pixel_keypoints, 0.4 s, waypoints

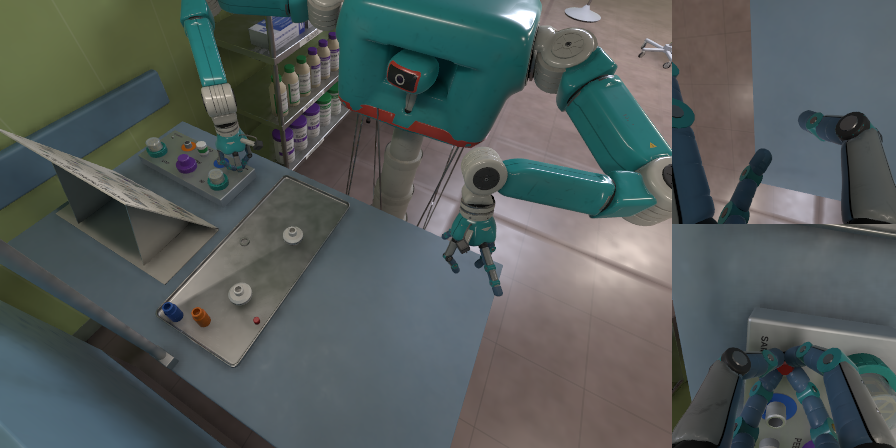R -287 -170 941, -3 60 80, -92 29 -25, 8, tips 0 -9 122, 10 0 122, 0 12 123, -11 0 123. L 277 87 673, 9 85 52, -97 19 -14, 36, tips 0 25 124, 96 0 108, 0 -24 123, -96 0 108. Base. Camera 1578, 3 -59 -81

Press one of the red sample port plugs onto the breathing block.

R394365506406414504400416506t500518488i474502480m499470477r528502478 L637487500617565499643556501i499500500m500499500 B500500500
